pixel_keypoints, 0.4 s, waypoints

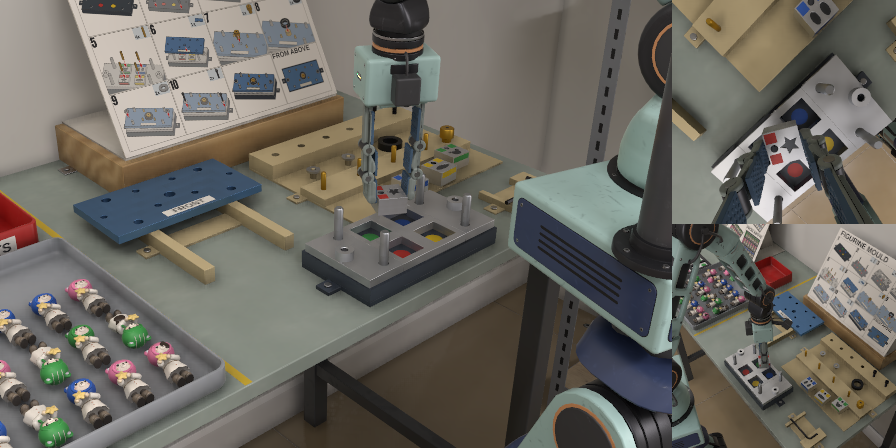R 71 -54 1228, -3 88 48, 97 -10 23, 39. Base. Camera 1436, 2 -88 -48

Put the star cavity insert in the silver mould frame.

R566323471543448484579459460 B500500500
